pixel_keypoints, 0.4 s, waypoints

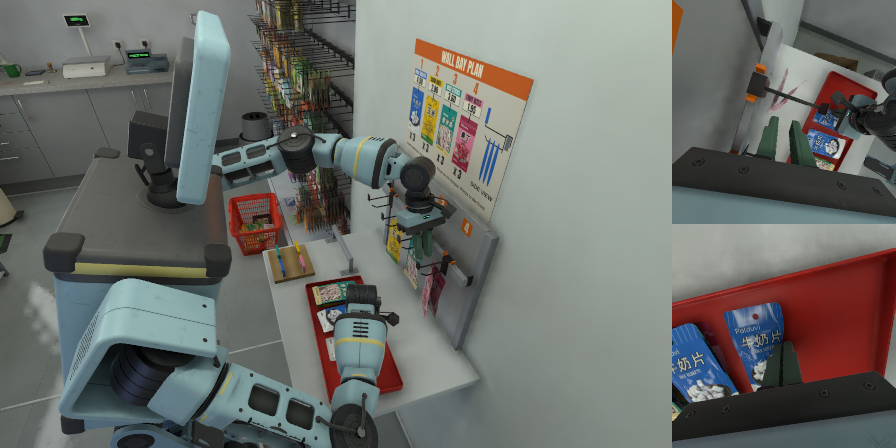R 61 344 973, 0 80 60, 23 58 -78, 2. L 222 74 910, 15 92 37, -91 27 -31, 17. Base. Camera 1674, 0 -80 -59

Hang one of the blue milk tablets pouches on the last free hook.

R523644497520683494522689500 L583476500 B500500500
